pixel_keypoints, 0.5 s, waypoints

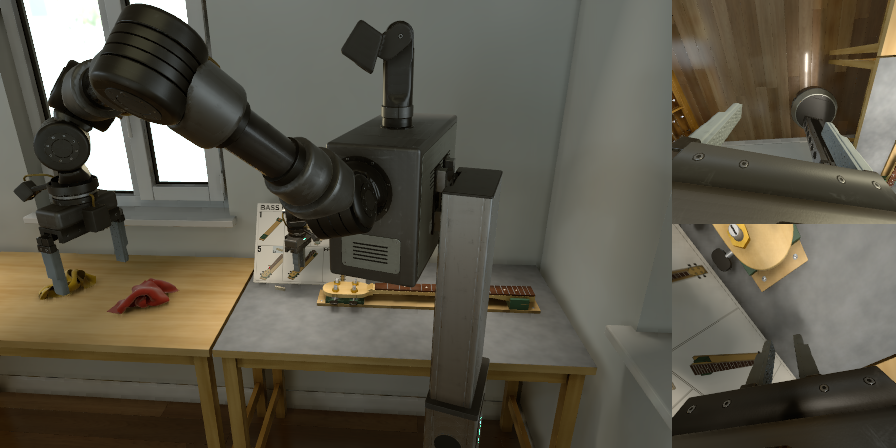R -129 148 1722, 2 93 37, -41 35 -84, 27. L -395 74 793, 2 93 38, 39 -36 85, 110. Base. Camera 1692, -2 -93 -38

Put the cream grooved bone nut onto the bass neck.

R441525519446568516441574522 L242464499 B500500500
